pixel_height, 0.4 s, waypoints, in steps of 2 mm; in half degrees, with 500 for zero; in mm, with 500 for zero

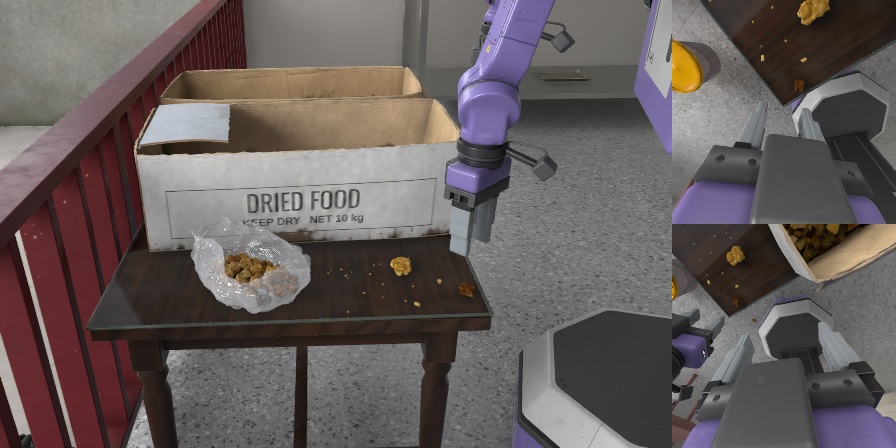R 255 308 979, 0 100 0, 27 0 96, 94. L 195 434 809, -2 100 0, 68 1 73, 46. Camera 1027, 0 45 89, 100 1 0

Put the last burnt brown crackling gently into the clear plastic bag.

R493120359 L466253274500494498500
